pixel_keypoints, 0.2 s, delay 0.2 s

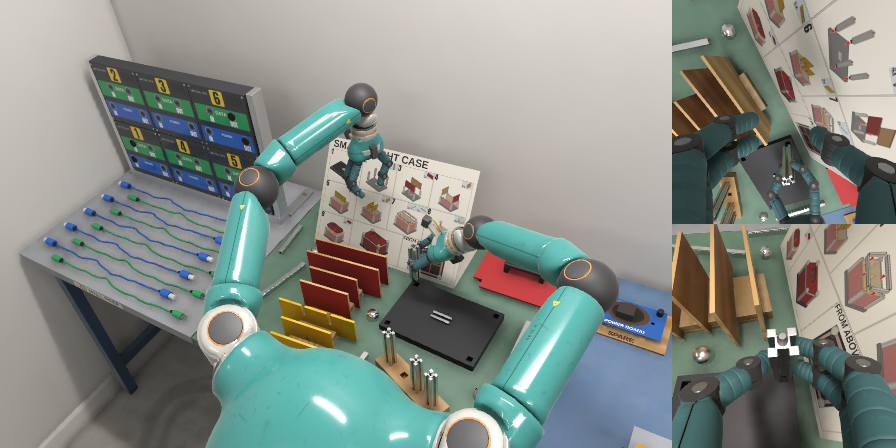R 192 80 1426, -46 27 85, 60 -61 52, 13, tips 0 -16 144, 12 14 146, -12 14 146. L 81 -94 1441, 12 75 65, 86 -40 31, 45, tips 0 32 145, 12 -30 146, -12 -30 146. Base. Camera 1124, -12 -75 -65

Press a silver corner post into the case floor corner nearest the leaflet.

R610534503577555504582547500t500531483i500473486m500473486 L528379500544432501520450499t500500500i500500500m500500500
